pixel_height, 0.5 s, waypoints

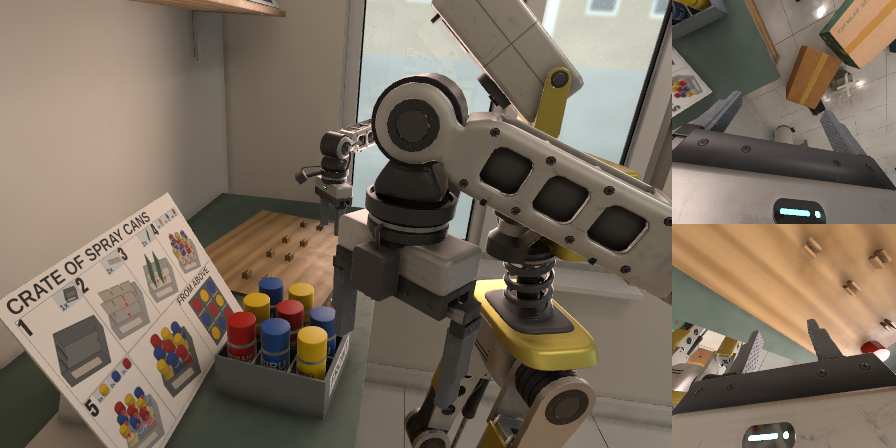R 13 445 1063, 0 100 0, -50 0 87, 63. L 64 258 327, 0 100 0, 68 0 -73, 110. Base. Camera 566, 2 38 92, 100 -6 0

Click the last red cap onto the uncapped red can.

R339210090501500500500 L390352308500500500500 B500500500
